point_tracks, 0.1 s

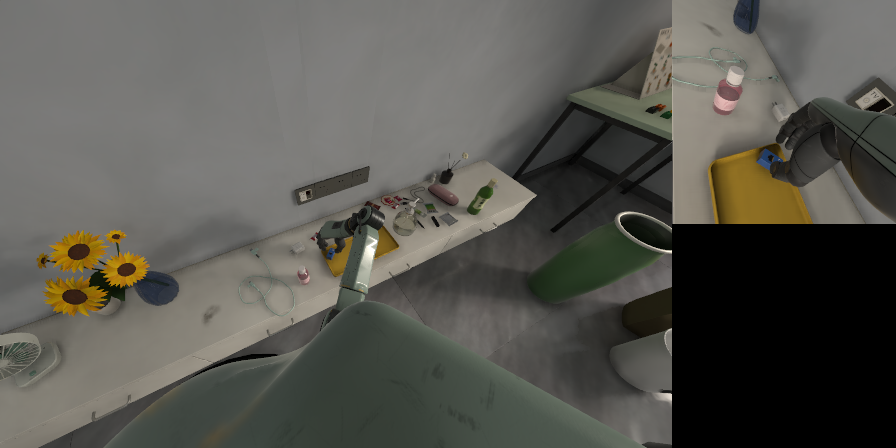R -21 97 910, -5 61 79, -93 -32 19, 32, tips 20 31 149, 31 82 150, 8 82 150, -13 48 80. Base. Head -59 52. Camera 840, 0 -62 -78
0: (330.9, 229.6, 0.815)
1: (335.9, 249.1, 0.905)
2: (324.0, 244.7, 0.915)
3: (0.020, 0.031, 0.149)
4: (0.031, 0.082, 0.150)
5: (0.008, 0.082, 0.150)
6: (-0.013, 0.048, 0.080)
base: (0.000, 0.000, 0.000)
head: (-1.033, 0.901)

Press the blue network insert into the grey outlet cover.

0: (330.9, 229.4, 0.815)
1: (335.9, 249.0, 0.905)
2: (324.0, 244.5, 0.915)
3: (0.020, 0.030, 0.149)
head: (-1.030, 0.901)
